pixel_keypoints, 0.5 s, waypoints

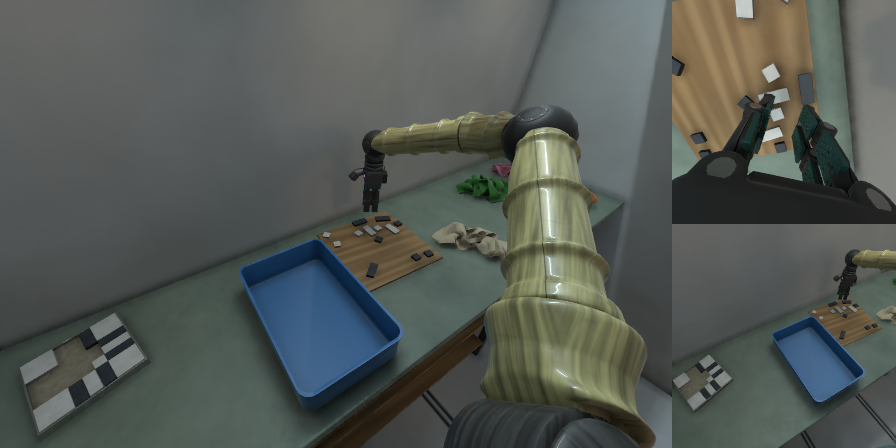R 126 -74 1072, -1 80 60, 0 -60 80, 36. Base. Camera 706, 0 -80 -60

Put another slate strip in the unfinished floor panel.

R549433571547479569544468566
